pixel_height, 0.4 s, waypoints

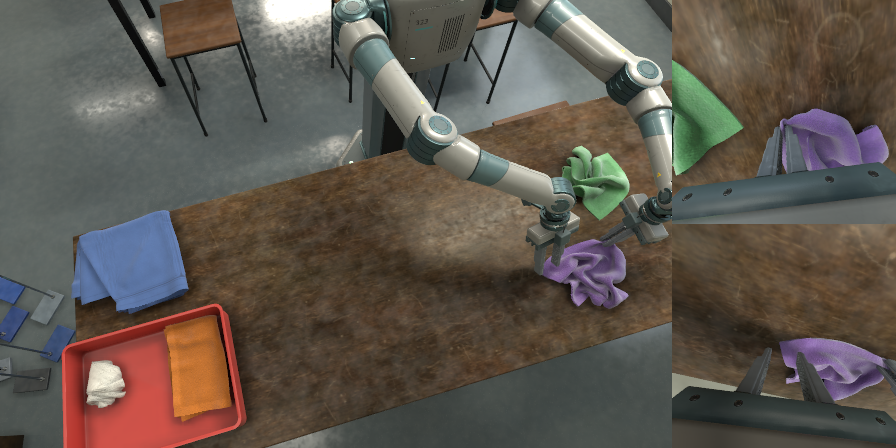R 552 1193 388, 19 90 -39, 90 0 44, 46. L 753 1218 470, -15 99 -5, 19 -2 -98, 7. Base. Camera 1238, -4 91 40, 100 4 0

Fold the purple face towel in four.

R547264044500500500500 L606240017501500500498 B500500500
